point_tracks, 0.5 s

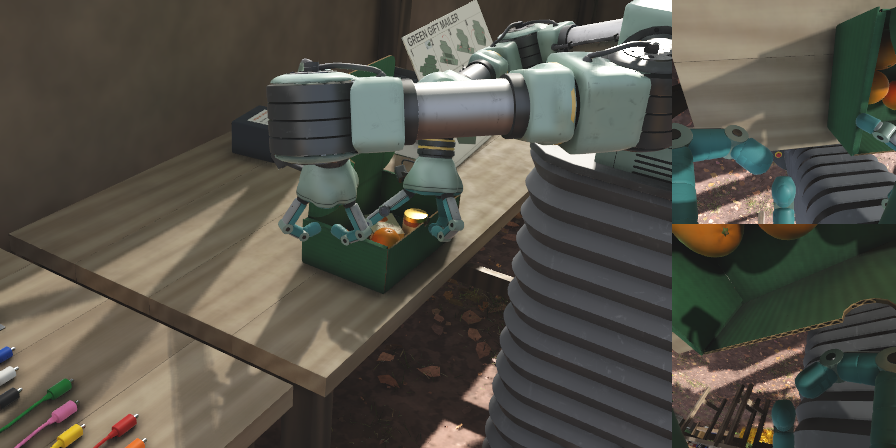R 149 40 1378, -7 99 11, 100 7 4, 84, tips 0 -111 127, 16 10 108, -16 9 109. L -15 28 1288, -3 81 58, 10 -58 81, 85, tips 0 113 126, 16 -9 108, -16 -10 108. Base. Camera 1539, 5 -88 -48
0: (433.0, 173.9, 1.364)
1: (395.2, 245.5, 1.376)
2: (458.4, 249.7, 1.380)
3: (0.000, -0.111, 0.127)
4: (0.016, 0.010, 0.108)
5: (-0.016, 0.009, 0.109)
10: (327.2, 174.2, 1.218)
11: (329.0, 221.4, 1.330)
12: (321.2, 262.3, 1.245)
13: (0.000, 0.113, 0.126)
14: (0.016, -0.009, 0.108)
15: (-0.016, -0.010, 0.108)
base: (0.000, 0.000, 0.000)

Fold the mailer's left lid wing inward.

0: (431.5, 175.7, 1.366)
1: (396.7, 248.2, 1.378)
2: (458.2, 250.6, 1.381)
3: (0.000, -0.107, 0.130)
4: (0.016, 0.009, 0.108)
5: (-0.017, 0.009, 0.109)
10: (356.4, 143.9, 1.271)
11: (342.8, 198.5, 1.373)
12: (360.2, 229.8, 1.289)
13: (0.000, 0.109, 0.127)
14: (0.016, -0.010, 0.108)
15: (-0.017, -0.009, 0.108)
